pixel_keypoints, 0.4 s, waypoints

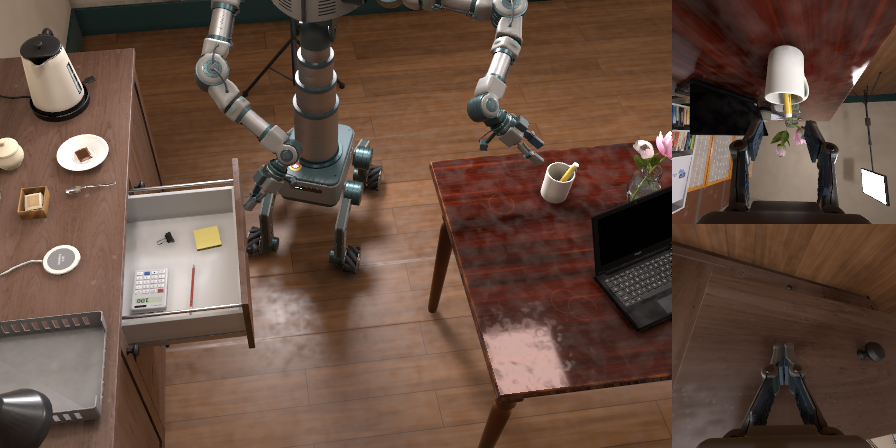R -263 -56 2263, -59 70 40, 47 70 -55, 0. L 564 -202 2083, 78 50 38, 19 -76 62, 53. Base. Camera 1834, 1 -62 -78

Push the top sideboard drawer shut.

R400433496377471497380480495 L662338486682366498681396495 B500499500
